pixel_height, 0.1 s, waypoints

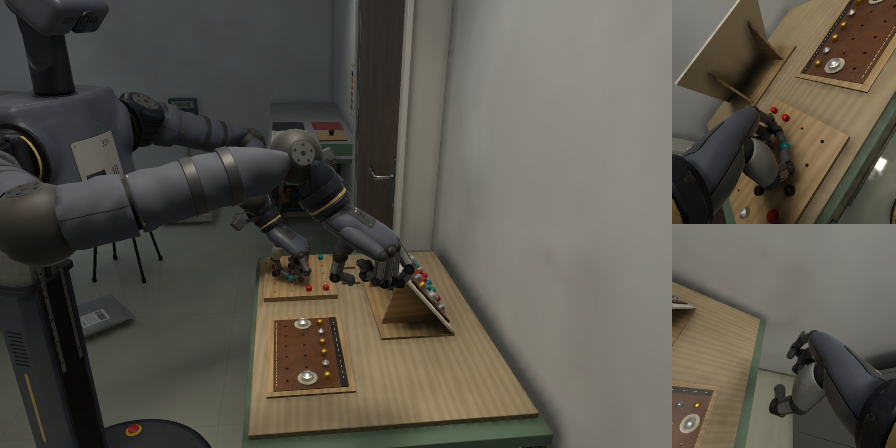R 52 371 639, 0 100 0, 98 0 -20, 28, tips 16 17 107, 16 77 108, 6 43 74, -10 40 66, -21 39 59. L -101 596 1067, 0 100 0, -94 0 35, 2, tips 18 -34 106, 19 -58 108, 6 -44 68, -10 -40 60, -21 -40 54. Base. Camera 625, 0 39 92, 100 -1 0

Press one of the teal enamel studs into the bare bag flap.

R369289253500500500501t500500499i500500500m500500500r500500500l500500499 L291276044500502500498t500493496i501509495m500500498r500499498l500500499 B500500500
